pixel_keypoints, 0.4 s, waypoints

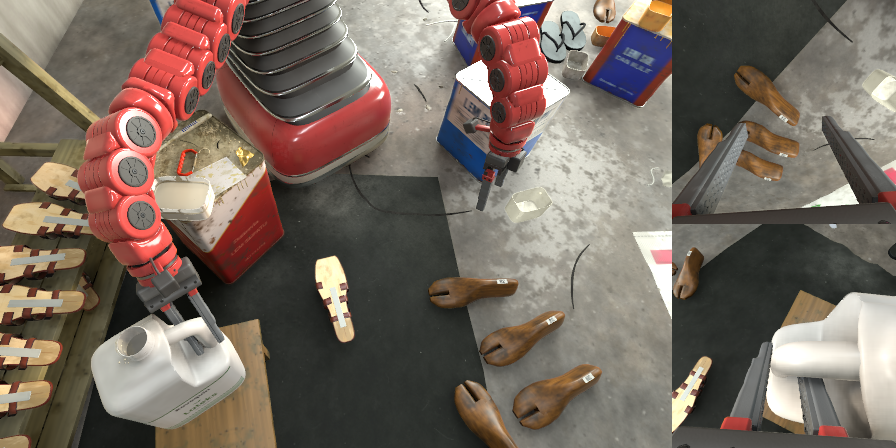R -207 188 641, 35 84 41, -83 48 -28, 24. L 354 -71 912, 9 62 78, 63 -64 43, 80. Camera 1102, -1 -48 -88

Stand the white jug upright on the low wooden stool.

R340596544382673535371683546 L658410537657446532637485534
